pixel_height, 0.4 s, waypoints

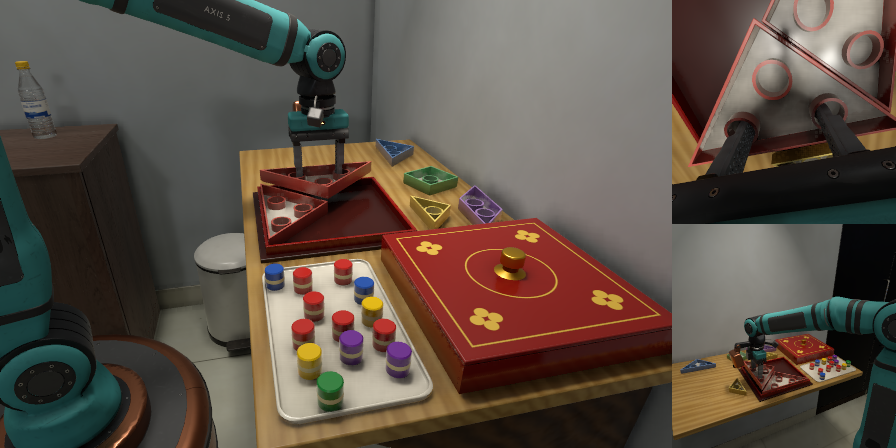R -35 309 817, 0 100 0, -98 0 -21, 69. Camera 366, 0 46 89, 100 0 0

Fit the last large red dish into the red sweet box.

R318176047500500500493
